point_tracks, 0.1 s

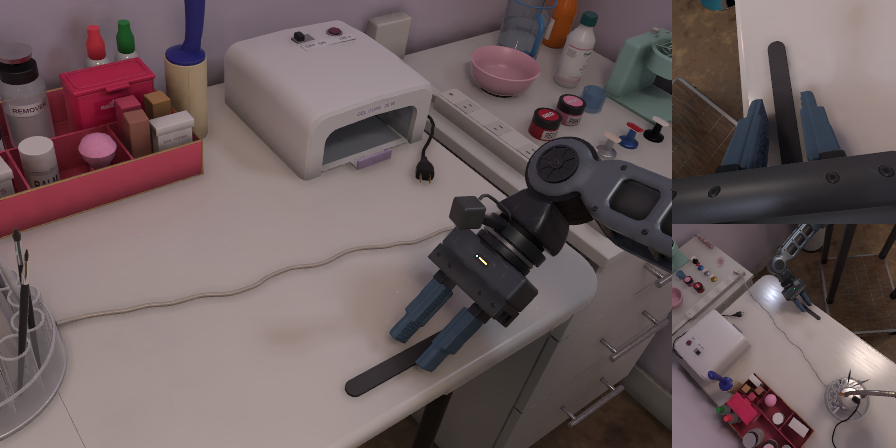R 83 123 698, -66 74 10, -57 -59 57, 32. Camera 565, 11 -74 -67
0: (497.0, 257.0, 0.686)
1: (433.0, 361.3, 0.683)
2: (400.5, 326.3, 0.713)

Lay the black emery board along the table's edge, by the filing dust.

0: (500.4, 248.5, 0.679)
1: (449.2, 368.1, 0.665)
2: (390.8, 306.1, 0.717)
